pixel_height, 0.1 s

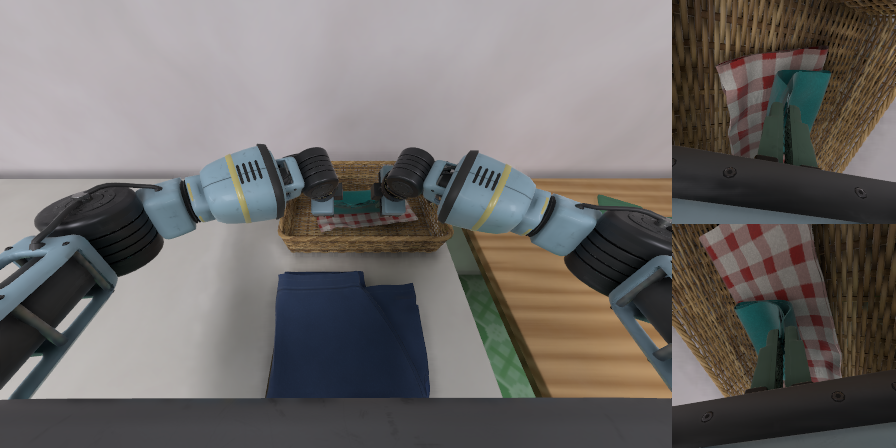R 120 459 462, -9 86 49, 1 50 -87, 4. L -22 455 457, 7 86 50, -1 -50 87, 4. Base. Head 0 50. Camera 544, 0 77 64, 100 0 0

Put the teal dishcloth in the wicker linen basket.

R379203089498500500499 L327204092498500500496 B500500500
